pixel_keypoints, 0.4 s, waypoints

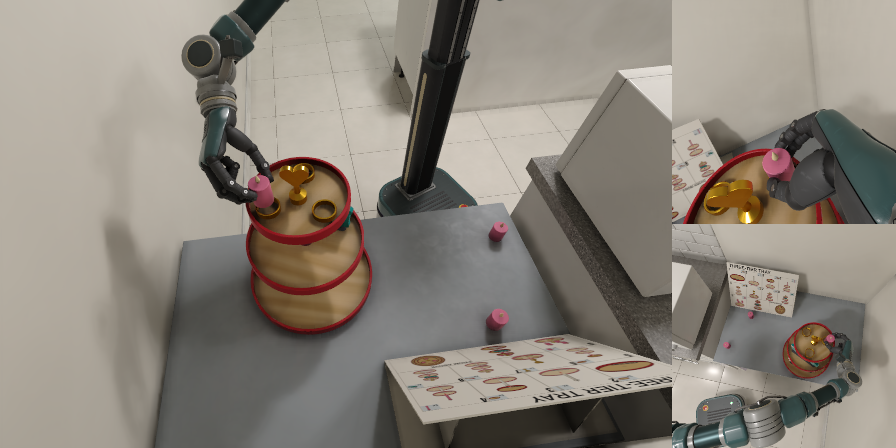R -132 -64 601, 66 69 29, -53 70 -48, 31, tips 15 24 124, 24 69 125, 7 69 125, -10 43 56, -22 42 51. Base. Camera 1579, -3 -58 -81

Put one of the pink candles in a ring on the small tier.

R364365497426437490412458502t501511498i499494499m500494498r500500500l500500500 B500500500
